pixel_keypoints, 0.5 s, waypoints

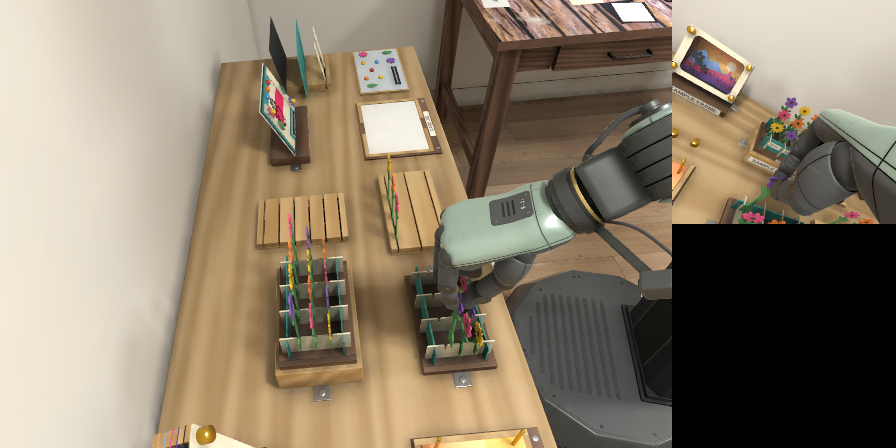R 147 86 556, -6 65 76, -99 -14 5, 0, tips 20 48 148, 23 63 150, 8 54 75, -14 51 67. Base. Camera 658, -6 -66 -75

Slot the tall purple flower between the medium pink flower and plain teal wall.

R652516513629611510613608510t503514495i502486494m500499501r500499501 B500500500
